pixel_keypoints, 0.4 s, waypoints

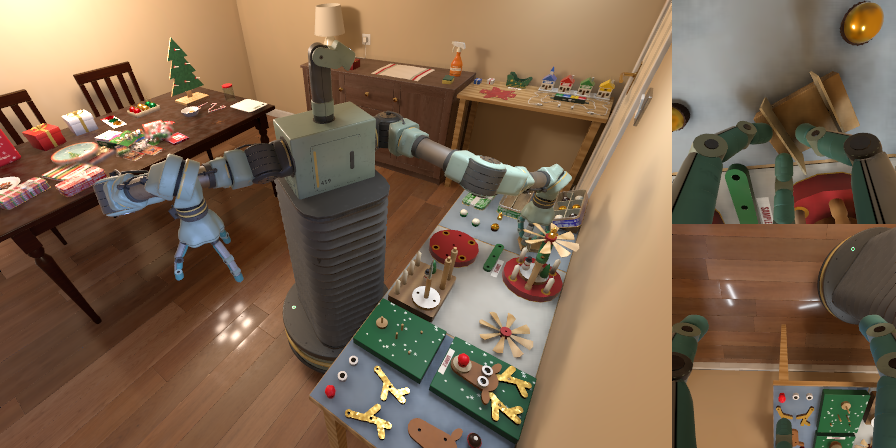R -287 92 795, 6 76 65, 90 -31 29, 142, tips 0 -82 147, 71 41 147, -71 41 147. L 657 49 1146, 6 76 65, 97 10 -21, 26, tips 0 21 146, 18 -10 147, -18 -10 146. Base. Camera 849, -6 -76 -64

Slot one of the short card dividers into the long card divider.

R363499500344574500412539500 L701479500695521501684519499t500495500i496502500m504502500 B500500500
